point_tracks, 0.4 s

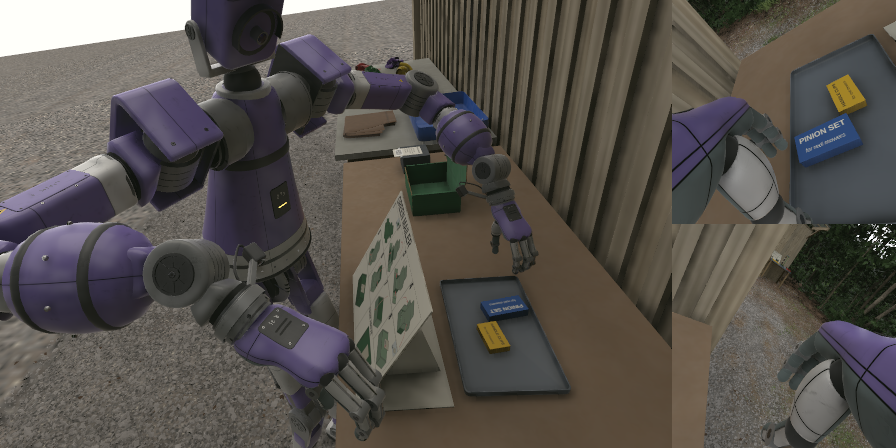R 13 195 440, 39 85 36, 79 -11 -60, 46, tips 15 17 124, 21 78 126, 4 78 125, -13 78 121. L 417 84 990, 13 84 53, -29 -48 83, 69, tips 15 -5 125, 21 -89 125, 4 -89 125, -12 -90 122. Base. Camera 1532, -13 -84 -53
0: (300.0, 318.1, 0.396)
1: (323.2, 397.3, 0.460)
2: (372.2, 406.9, 0.420)
3: (0.015, 0.017, 0.124)
4: (0.021, 0.078, 0.126)
5: (0.004, 0.078, 0.125)
6: (-0.013, 0.078, 0.121)
10: (510.1, 215.9, 0.926)
11: (493.9, 247.7, 1.027)
12: (517.3, 267.8, 0.953)
13: (0.015, -0.005, 0.125)
14: (0.021, -0.089, 0.125)
15: (0.004, -0.089, 0.125)
16: (-0.012, -0.090, 0.122)
base: (0.000, 0.000, 0.000)

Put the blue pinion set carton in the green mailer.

0: (299.8, 318.0, 0.396)
1: (323.0, 397.2, 0.460)
2: (372.2, 406.8, 0.420)
5: (0.004, 0.078, 0.126)
6: (-0.013, 0.078, 0.122)
10: (520.2, 232.0, 0.884)
11: (506.0, 263.2, 0.985)
12: (524.3, 287.0, 0.908)
